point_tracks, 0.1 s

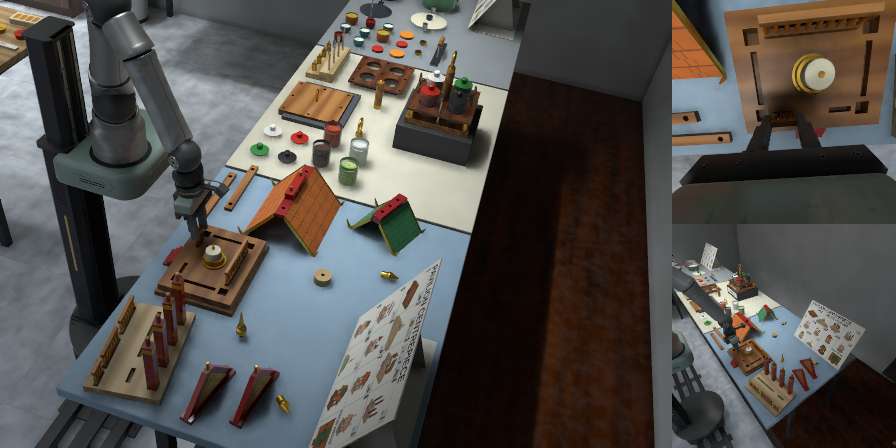R -341 15 1749, 3 77 63, -28 61 -74, 35. Base. Camera 2149, 10 -74 -66
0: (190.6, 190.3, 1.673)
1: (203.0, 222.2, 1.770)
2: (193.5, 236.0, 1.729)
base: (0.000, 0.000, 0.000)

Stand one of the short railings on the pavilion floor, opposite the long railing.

0: (191.0, 190.1, 1.674)
1: (204.2, 220.5, 1.775)
2: (192.2, 237.8, 1.723)
